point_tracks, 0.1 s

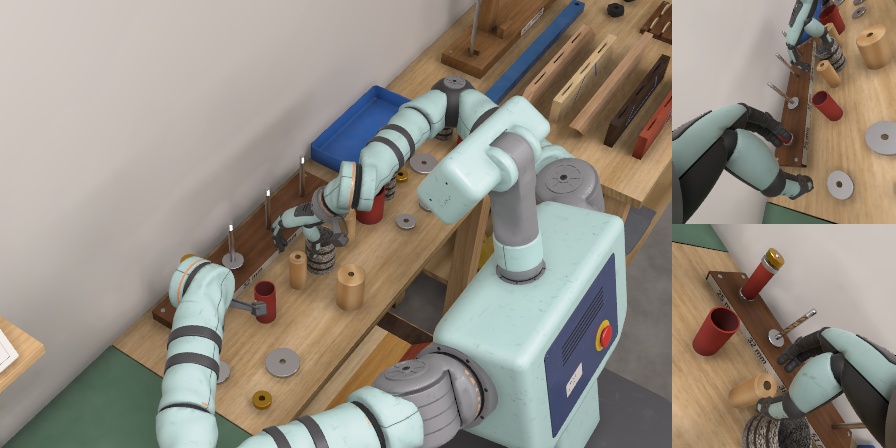R -68 44 1686, -3 69 72, -94 -26 21, 44, tips 13 11 105, 18 67 105, 4 68 106. L -182 138 1501, -2 69 72, 9 72 -68, 48, tips 13 -9 104, 18 -69 105, 3 -70 105. Base. Camera 1350, 3 -69 -72
0: (296.3, 199.7, 1.599)
1: (313.4, 252.7, 1.680)
2: (279.5, 243.1, 1.693)
3: (0.013, 0.011, 0.105)
4: (0.018, 0.067, 0.105)
5: (0.004, 0.068, 0.106)
10: (213.3, 260.8, 1.414)
11: (218.7, 328.8, 1.478)
12: (218.5, 294.5, 1.524)
13: (0.013, -0.009, 0.104)
14: (0.018, -0.069, 0.105)
15: (0.003, -0.070, 0.105)
base: (0.000, 0.000, 0.000)

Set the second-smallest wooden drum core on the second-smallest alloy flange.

0: (296.5, 200.9, 1.602)
1: (313.6, 253.7, 1.682)
2: (279.7, 244.2, 1.696)
3: (0.013, 0.010, 0.105)
5: (0.004, 0.067, 0.106)
10: (213.5, 260.7, 1.414)
11: (218.8, 328.9, 1.477)
12: (218.5, 294.4, 1.525)
13: (0.014, -0.009, 0.104)
14: (0.018, -0.070, 0.105)
